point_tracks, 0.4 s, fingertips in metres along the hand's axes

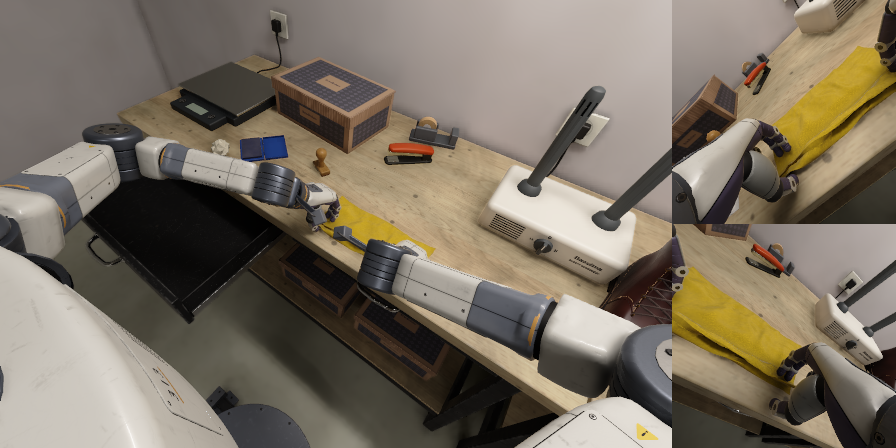R 134 111 683, 1 60 80, 66 -60 45, 34, tips 15 22 125, 24 71 125, 6 71 125, -10 40 65, -21 39 60. L -32 -6 773, 1 60 80, -70 57 -43, 34, tips 15 -22 124, 24 -71 125, 6 -71 125, -10 -41 65, -22 -39 59. Base. Camera 1510, 3 -64 -77
0: (404.8, 243.4, 0.587)
1: (388.7, 281.8, 0.671)
2: (402.6, 265.4, 0.695)
3 thumb: (0.015, 0.022, 0.125)
4 index: (0.024, 0.071, 0.125)
5 middle: (0.006, 0.071, 0.125)
6 ring: (-0.010, 0.040, 0.065)
7 little: (-0.021, 0.039, 0.060)
10: (320.2, 187.0, 0.677)
11: (314.4, 226.9, 0.761)
12: (329.9, 214.5, 0.784)
13 thumb: (0.015, -0.022, 0.124)
14 index: (0.024, -0.071, 0.125)
15 middle: (0.006, -0.071, 0.125)
16 ring: (-0.010, -0.041, 0.065)
17 little: (-0.022, -0.039, 0.059)
base: (0.000, 0.000, 0.000)

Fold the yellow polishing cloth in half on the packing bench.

0: (404.2, 243.9, 0.582)
1: (388.0, 282.5, 0.666)
2: (402.0, 266.0, 0.690)
3 thumb: (0.015, 0.023, 0.125)
10: (319.0, 186.7, 0.673)
11: (313.3, 226.7, 0.757)
12: (328.8, 214.4, 0.780)
13 thumb: (0.014, -0.021, 0.124)
15 middle: (0.006, -0.072, 0.125)
16 ring: (-0.010, -0.040, 0.066)
17 little: (-0.022, -0.040, 0.059)
